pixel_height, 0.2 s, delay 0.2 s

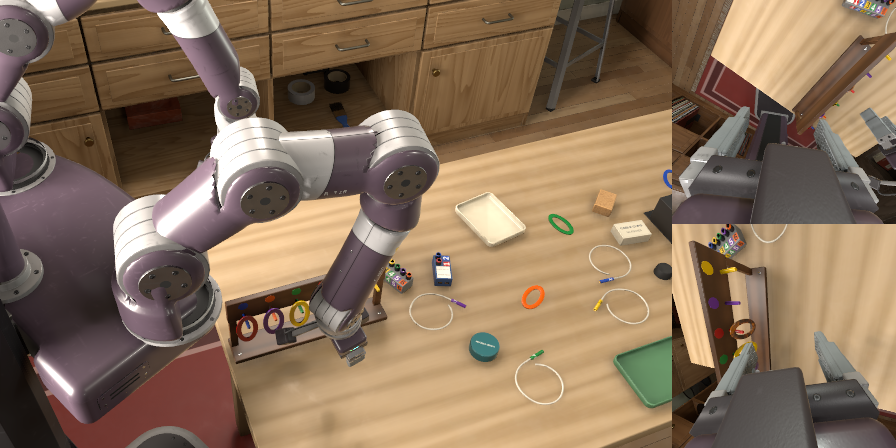R 52 1036 720, 7 92 39, 50 31 -81, 83. L -124 897 909, 0 100 0, 75 0 -66, 94. Base. Camera 1173, 3 72 69, 100 -4 0

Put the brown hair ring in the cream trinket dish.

R338329123534507514500 L243197276 B500500500
